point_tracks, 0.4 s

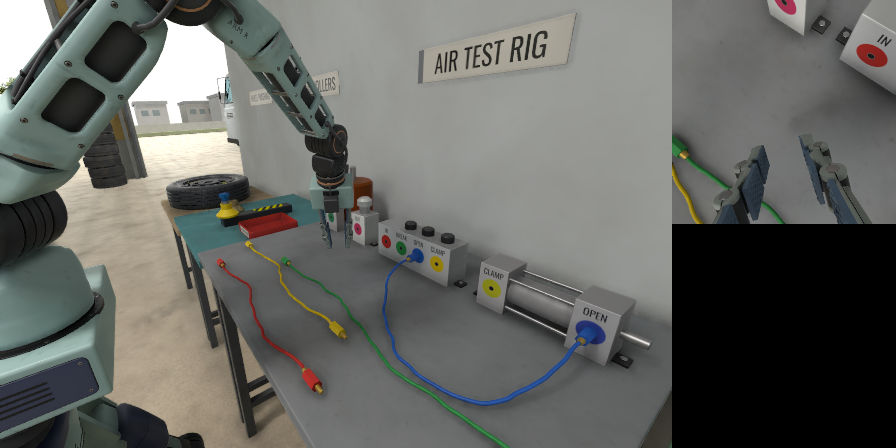R 6 41 804, 9 76 64, 99 -3 -10, 36. Base. Camera 409, -5 -94 -34
0: (332.8, 201.7, 0.727)
1: (326.5, 239.0, 0.807)
2: (347.9, 238.4, 0.801)
base: (0.000, 0.000, 0.000)

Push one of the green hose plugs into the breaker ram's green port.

0: (312.4, 202.3, 0.745)
1: (303.0, 239.7, 0.818)
2: (323.7, 236.9, 0.829)
